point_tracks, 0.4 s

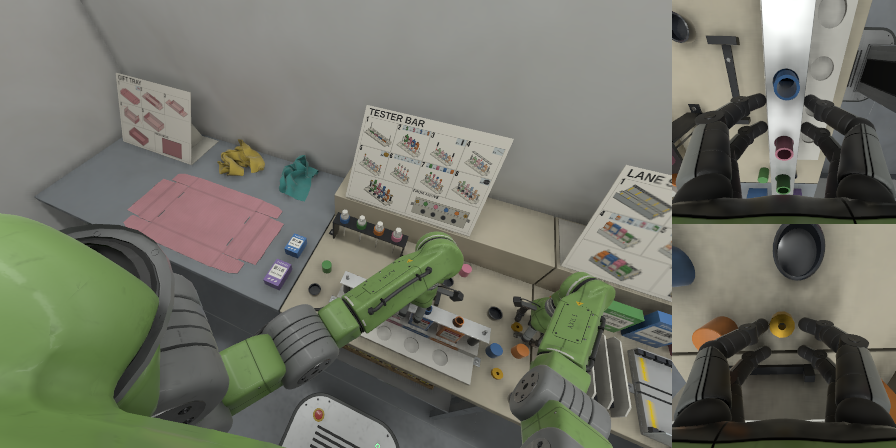R 547 304 818, 0 60 80, 41 -73 55, 32, tips 18 -24 147, 18 24 147, -18 24 146, -18 -24 146. L 202 213 755, 1 60 80, -41 73 -55, 41, tips 19 29 146, 18 -28 146, -18 -28 146, -18 29 146. Base. Camera 851, 0 -60 -80
0: (548.8, 313.5, 0.723)
1: (523.5, 336.5, 0.804)
2: (524.2, 319.6, 0.833)
3: (0.018, -0.024, 0.147)
4: (0.018, 0.024, 0.147)
5: (-0.018, 0.024, 0.146)
6: (-0.018, -0.024, 0.146)
10: (421.3, 283.4, 0.659)
11: (407.6, 313.1, 0.738)
12: (413.6, 293.0, 0.771)
13: (0.019, 0.029, 0.146)
14: (0.018, -0.028, 0.146)
15: (-0.018, -0.028, 0.146)
16: (-0.018, 0.029, 0.146)
base: (0.000, 0.000, 0.000)

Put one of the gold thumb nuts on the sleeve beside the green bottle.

0: (548.6, 314.2, 0.723)
1: (523.2, 336.2, 0.805)
2: (523.9, 321.1, 0.831)
3: (0.018, -0.020, 0.147)
4: (0.018, 0.020, 0.147)
5: (-0.018, 0.021, 0.146)
6: (-0.018, -0.021, 0.146)
10: (421.1, 283.5, 0.658)
11: (407.0, 314.8, 0.735)
12: (414.0, 291.7, 0.773)
13: (0.019, 0.033, 0.146)
14: (0.018, -0.033, 0.146)
15: (-0.018, -0.033, 0.146)
16: (-0.018, 0.033, 0.146)
